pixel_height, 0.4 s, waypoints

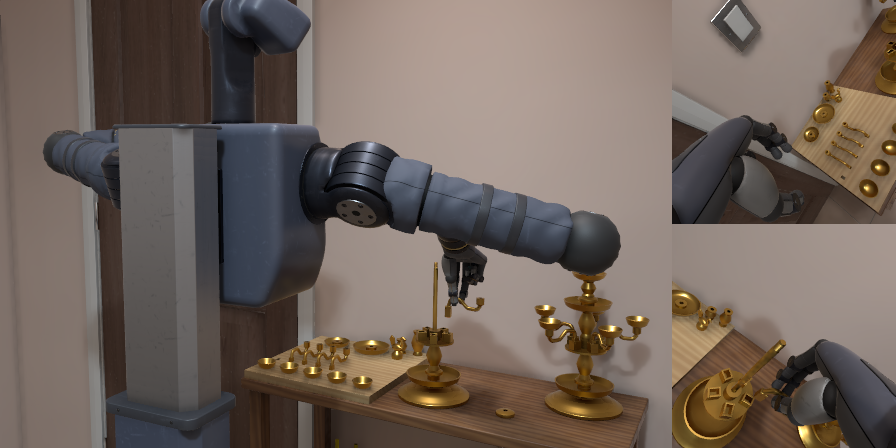R 244 310 1380, 0 100 8, 47 -7 88, 3, tips 14 39 125, 23 57 125, 6 56 125, -10 43 56, -22 42 51. L -175 186 1588, 0 100 0, -84 0 -54, 47, tips 15 -16 124, 24 -78 126, 7 -77 125, -10 -40 66, -22 -39 59. Base. Camera 529, 0 12 99, 100 0 0

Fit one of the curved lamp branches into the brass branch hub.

R454297216500505499497t501517494i499493497m500492496r500500500l501499501 L259223343500500500499i500500500m500500500r500500499l500500500 B500500500
